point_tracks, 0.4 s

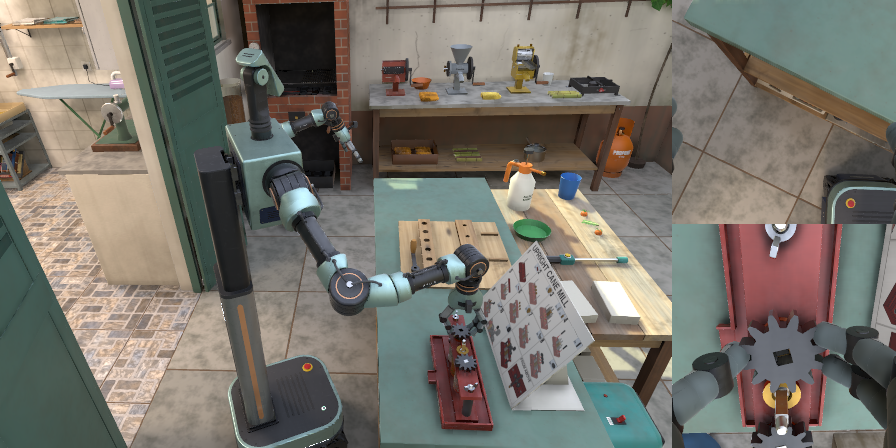R 350 292 1280, 5 84 54, 100 -3 -4, 42, tips 0 -31 145, 12 26 146, -12 31 146. L 80 -322 2093, 45 67 60, 34 49 -80, 126, tips 0 75 145, 12 -74 147, -12 -74 147. Base. Camera 1100, -4 -85 -53
0: (464.7, 295.2, 1.215)
1: (449.0, 327.9, 1.281)
2: (471.5, 327.4, 1.278)
3: (0.000, -0.031, 0.145)
4: (0.012, 0.026, 0.146)
5: (-0.012, 0.031, 0.146)
10: (340.9, 131.9, 2.021)
11: (358.6, 158.5, 2.035)
12: (346.6, 146.8, 2.152)
13: (0.000, 0.075, 0.145)
14: (0.012, -0.074, 0.147)
15: (-0.012, -0.074, 0.147)
base: (0.000, 0.000, 0.000)

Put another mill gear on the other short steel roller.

0: (464.1, 297.6, 1.219)
1: (451.3, 330.1, 1.285)
2: (468.2, 329.5, 1.283)
3: (0.000, -0.010, 0.139)
4: (0.012, 0.015, 0.143)
5: (-0.012, 0.010, 0.140)
10: (340.8, 131.9, 2.022)
11: (358.4, 158.5, 2.035)
12: (346.5, 146.8, 2.152)
